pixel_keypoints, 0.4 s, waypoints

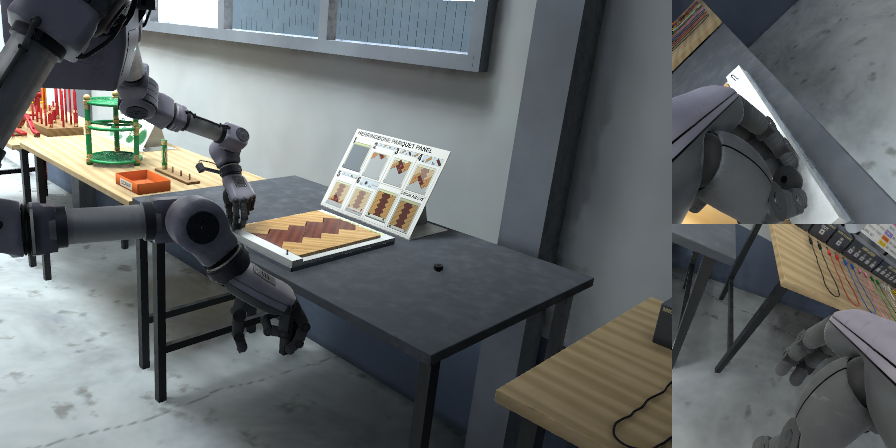R -106 181 947, -7 95 30, 97 0 23, 56, tips 15 11 124, 24 82 125, 5 82 125, -11 40 66, -27 38 59. L -292 -1 1787, -8 95 30, -57 -29 77, 18, tips 16 -30 124, 22 -62 125, 5 -63 125, -12 -42 56, -28 -40 51. Base. Camera 613, 7 -95 -30

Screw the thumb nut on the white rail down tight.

R433567500407677501453674500t500500500i500500500m500499500r500500500l500500500 L399438501398496499398500503t500486496i499508497m500506497r500500500l500500500 B500500500
